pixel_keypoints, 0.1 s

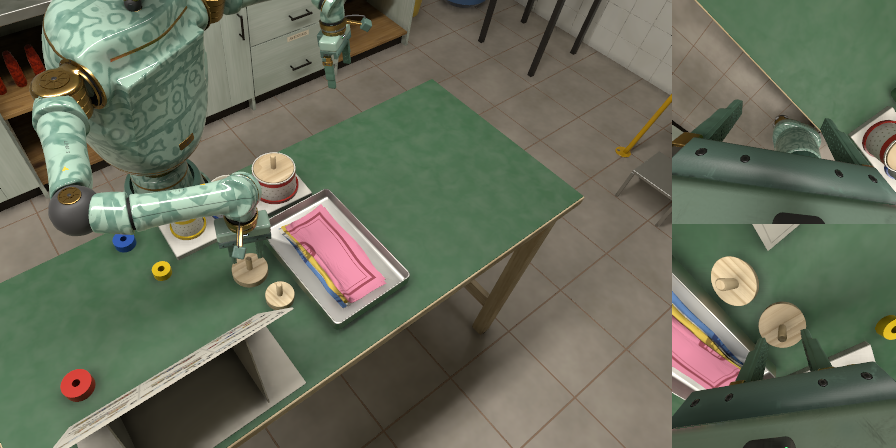R -201 70 1173, -6 60 79, -96 19 -22, 46. L 10 -420 1436, 12 65 75, -34 74 -58, 110. Base. Camera 1905, 5 -60 -80

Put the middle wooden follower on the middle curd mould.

R406497502425541501395550502 L497211500 B500500500
